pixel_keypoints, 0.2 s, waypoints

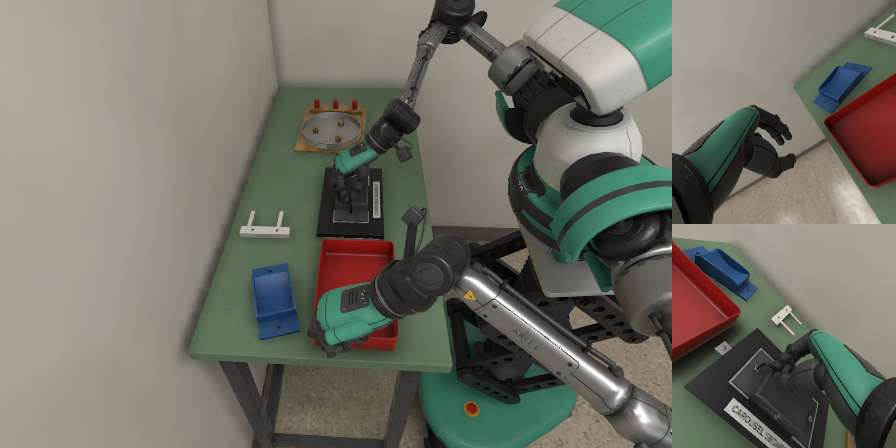R 31 -73 950, -5 71 70, -99 8 -14, 0, tips 15 39 124, 24 54 126, 7 53 126, -10 43 56, -22 41 51. L 13 166 578, 2 71 70, 100 4 -7, 21, tips 15 -29 124, 24 -65 125, 6 -64 125, -10 -40 66, -22 -39 60. Base. Camera 695, -2 -71 -71

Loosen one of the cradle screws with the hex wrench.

R512392500513453501505456497t501516494i498492497m499491495r500500500l500500500 L508594500521668500496666500t500500500i500501500m500500500r500500500l500500500 B500500500
